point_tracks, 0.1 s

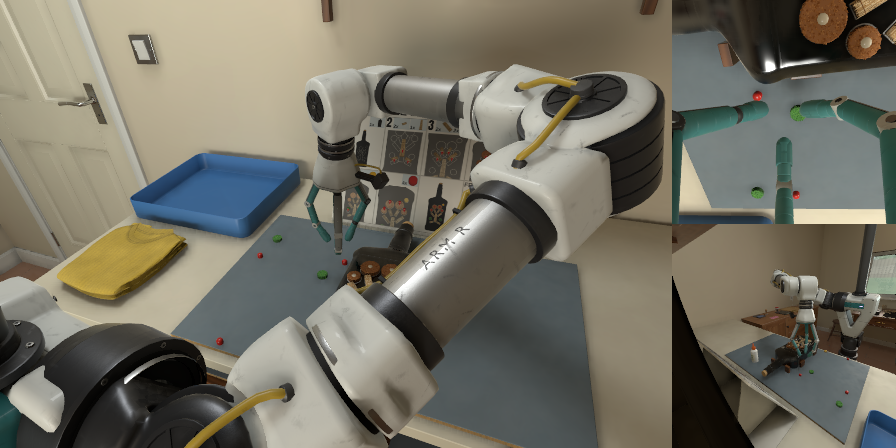R 4 33 797, 2 75 66, -85 36 -38, 32, tips 0 -23 200, 20 12 200, -19 11 199. Camera 576, -7 -83 -55
0: (336.1, 190.8, 0.717)
1: (348.2, 234.7, 0.807)
2: (325.5, 244.7, 0.787)
3: (0.000, -0.023, 0.200)
4: (0.020, 0.012, 0.200)
5: (-0.019, 0.011, 0.199)

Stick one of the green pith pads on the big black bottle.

0: (315.0, 198.5, 0.754)
1: (329.5, 242.9, 0.837)
2: (310.9, 255.4, 0.807)
5: (-0.020, 0.012, 0.199)
